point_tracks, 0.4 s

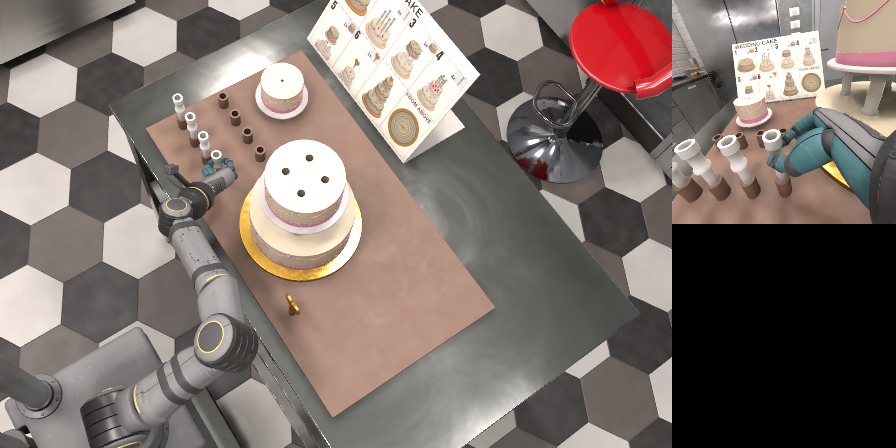R -259 -135 1617, -24 -49 84, 97 -19 16, 5, tips 13 26 104, 14 51 106, 6 37 55. Base. Camera 1570, 8 -38 -92
0: (223.1, 186.1, 1.516)
1: (211.3, 162.4, 1.615)
2: (222.8, 160.3, 1.619)
3: (0.013, 0.026, 0.104)
4: (0.014, 0.051, 0.106)
5: (0.006, 0.037, 0.055)
base: (0.000, 0.000, 0.000)

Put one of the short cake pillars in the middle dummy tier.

0: (221.9, 177.4, 1.478)
1: (211.2, 153.4, 1.577)
2: (220.4, 151.8, 1.580)
3: (0.014, 0.036, 0.101)
4: (0.015, 0.041, 0.102)
5: (0.006, 0.038, 0.053)
